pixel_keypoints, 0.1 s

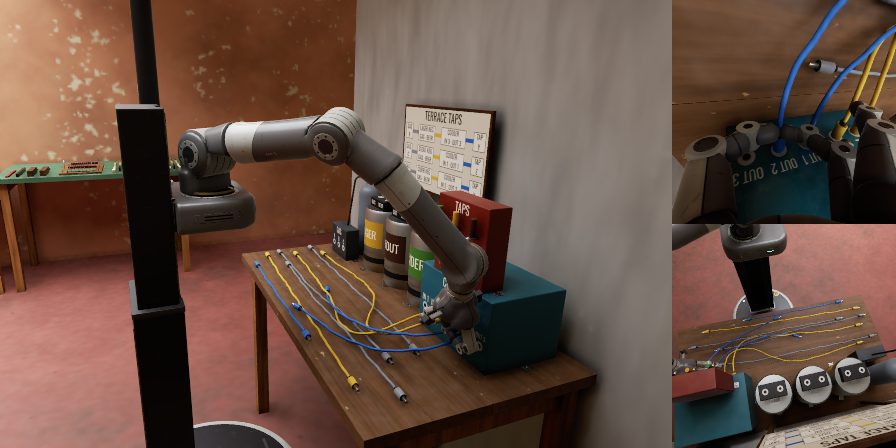R 303 299 1240, 7 76 64, -41 -56 72, 0, tips 0 -18 158, 30 95 177, 0 4 161, -30 95 176. Base. Camera 696, 2 -96 -28

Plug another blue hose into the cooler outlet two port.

R626622506623670506619661506t500518488i500500500m500472477r500500500 B500500500
